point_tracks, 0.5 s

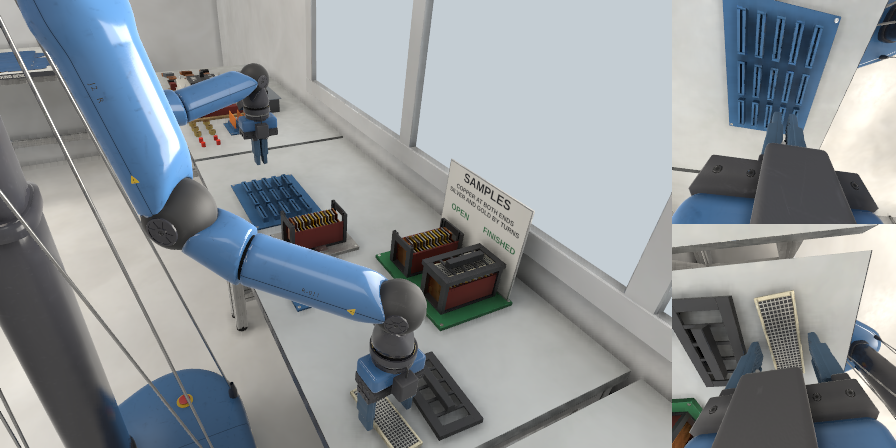R 80 299 738, -2 84 54, -86 26 -44, 66. L -212 -184 1284, -2 84 54, -91 22 -36, 9. Base. Camera 1478, 2 -84 -54
0: (390.9, 357.1, 0.673)
1: (405.6, 396.0, 0.757)
2: (362.4, 419.3, 0.719)
10: (256.5, 116.7, 1.219)
11: (254.8, 158.7, 1.279)
12: (264.7, 157.0, 1.289)
base: (0.000, 0.000, 0.000)

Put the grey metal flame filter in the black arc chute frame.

0: (389.9, 363.8, 0.680)
1: (404.7, 401.6, 0.764)
2: (361.8, 425.0, 0.727)
10: (256.6, 116.8, 1.219)
11: (254.8, 158.7, 1.279)
12: (264.9, 157.0, 1.289)
